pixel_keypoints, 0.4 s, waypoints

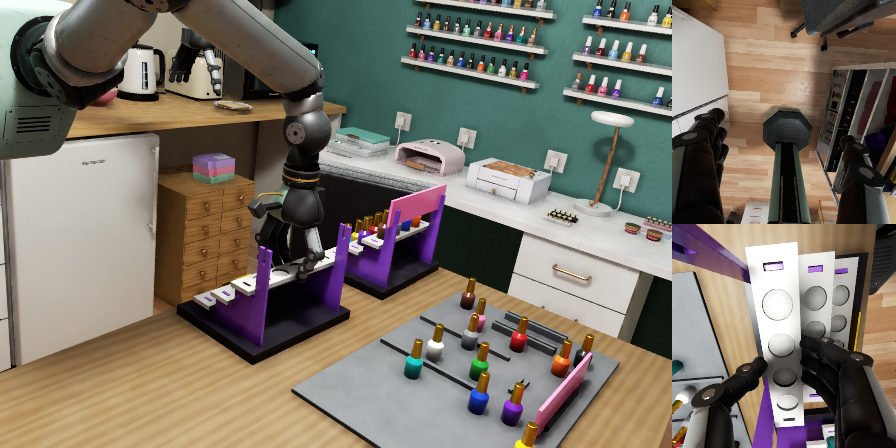R -78 71 1000, -14 93 35, -75 -33 57, 36, tips 0 -28 144, 23 25 147, 0 26 146, -23 26 146. L -360 -369 1543, -14 93 34, 78 32 -54, 126, tips 0 76 145, 23 -74 147, 0 -74 147, -23 -74 147. Base. Camera 1397, 14 -93 -34

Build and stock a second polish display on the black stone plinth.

R460468503461574507444561498t500531486i500480493m500481494r500482494 L364216500 B500500500
